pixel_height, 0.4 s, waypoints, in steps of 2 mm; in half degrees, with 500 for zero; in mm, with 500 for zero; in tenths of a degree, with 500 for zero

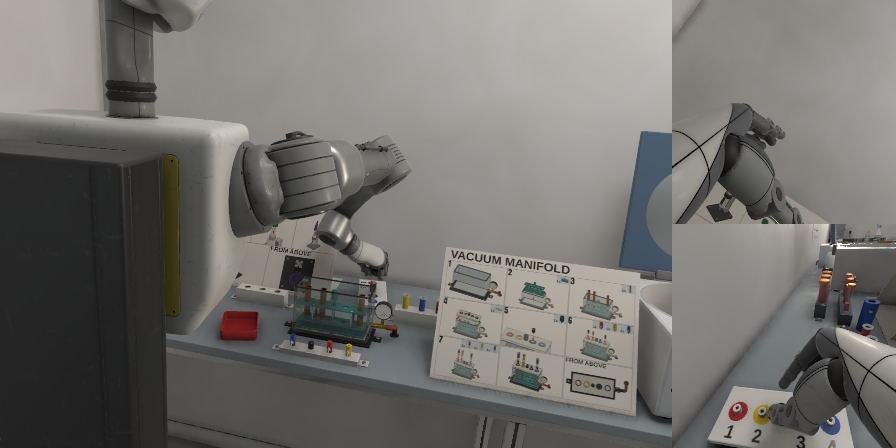R 152 535 1418, 12 81 57, 98 0 -21, 12, tips 15 31 134, 16 71 136, 7 47 80, -11 44 71. L -314 194 1265, 89 16 43, 35 38 -86, 104, tips 9 10 133, 25 -112 135, 7 -113 135, -11 -113 131. Base. Camera 1416, 2 27 96, 100 -7 0

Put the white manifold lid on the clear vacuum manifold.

R373281425500501499507t499495500i500504500m500500500r500500498 B500500500
